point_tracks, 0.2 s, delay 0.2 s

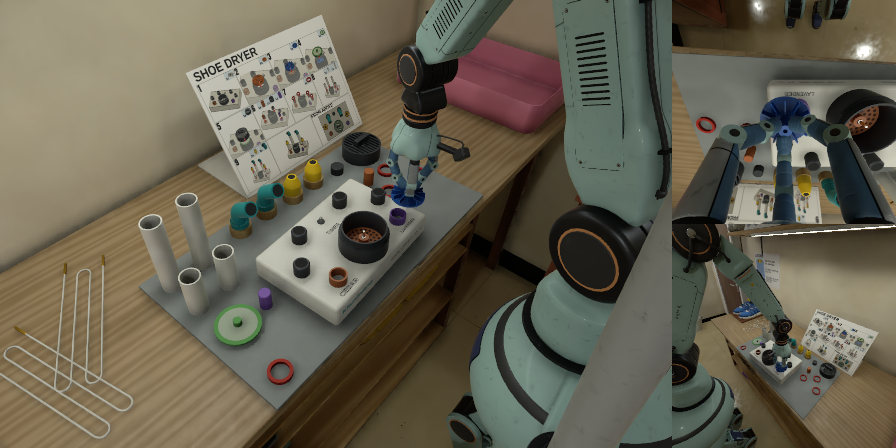R 145 -76 957, 0 71 70, -92 27 -28, 10, tips 0 -11 146, 12 7 146, -11 7 146. Base. Camera 756, 1 -71 -70
0: (416.2, 132.9, 0.872)
1: (415.5, 182.4, 0.961)
2: (402.0, 186.2, 0.953)
3: (0.000, -0.011, 0.146)
4: (0.012, 0.007, 0.146)
5: (-0.011, 0.007, 0.146)
base: (0.000, 0.000, 0.000)

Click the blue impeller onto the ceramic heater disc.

0: (380.9, 144.5, 0.810)
1: (380.9, 197.4, 0.897)
2: (371.1, 200.1, 0.891)
3: (0.000, -0.001, 0.141)
4: (0.000, 0.000, 0.139)
5: (0.002, -0.001, 0.139)
